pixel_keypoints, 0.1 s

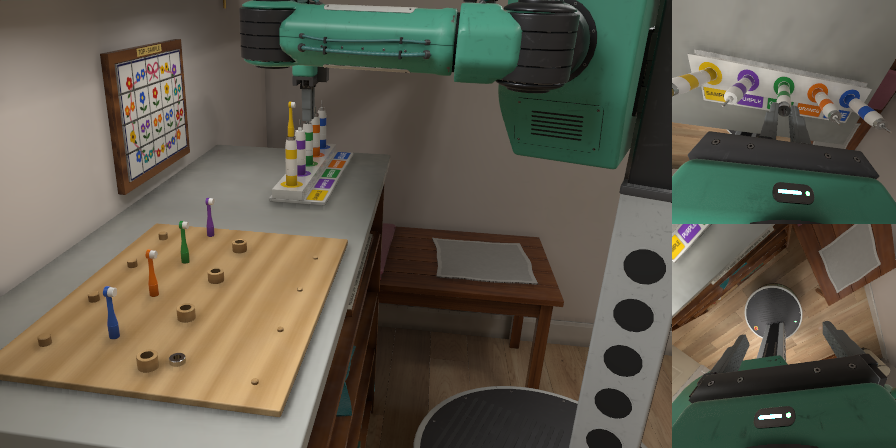R 310 -420 1289, -1 93 37, 53 -31 79, 110. L -64 -251 1359, -2 93 37, 17 -37 91, 17. Base. Camera 426, 2 -93 -38

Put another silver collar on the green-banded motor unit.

R646132500 L472260502472339497471341508 B500500500
